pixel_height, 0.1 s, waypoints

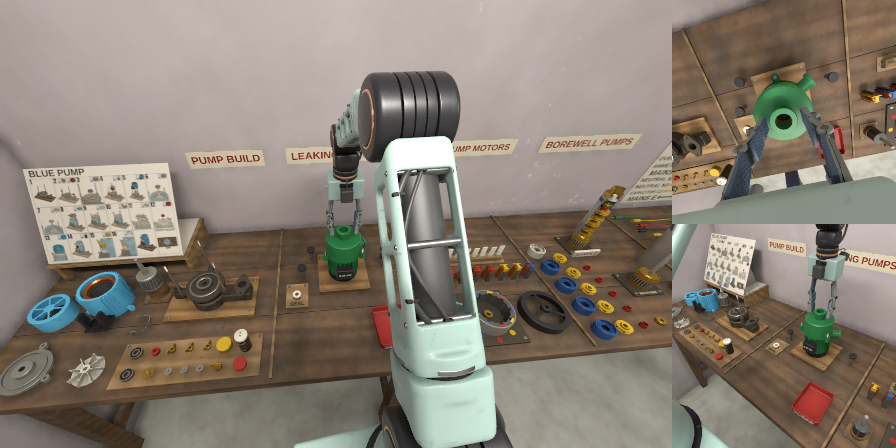R 24 555 609, 0 100 -1, 100 0 10, 58. Base. Camera 779, 0 66 75, 100 0 0

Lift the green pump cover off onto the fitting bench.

R343228215500500499500 B500500500
